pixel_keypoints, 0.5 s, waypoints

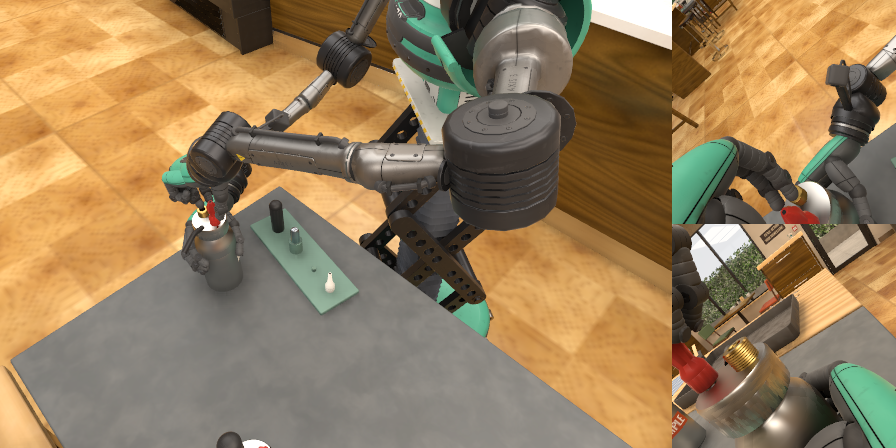R -209 59 890, 44 81 -37, -89 34 -32, 49, tips 15 13 123, 21 75 125, 5 78 124, -12 82 121, -27 86 108. L -202 -30 798, -1 67 74, 71 53 -47, 28, tips 15 -25 124, 24 -69 125, 6 -69 125, -10 -41 66, -22 -39 60. Base. Camera 794, 1 -67 -74

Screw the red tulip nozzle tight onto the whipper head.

R362469501398540499370556504t502541491i499478496m500485495r500492499l500499500 L362385504392471517360470489t500501500i500500500m500500500r500500500l501500500 B500500500
